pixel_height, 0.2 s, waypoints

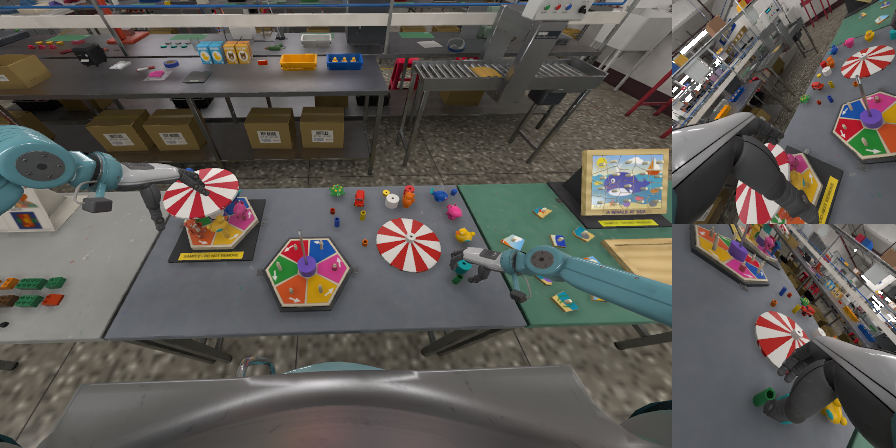R 387 633 298, 0 100 0, -63 0 77, 40, tips 15 19 125, 21 74 125, 4 74 125. L -345 377 337, 0 100 0, -47 0 -88, 96, tips 15 12 123, 21 -106 124, 4 -106 125. Base. Camera 699, 0 79 61, 100 0 0

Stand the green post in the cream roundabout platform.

R462273061500499500500t500500500i500500500m500500500 L182206322 B500500500
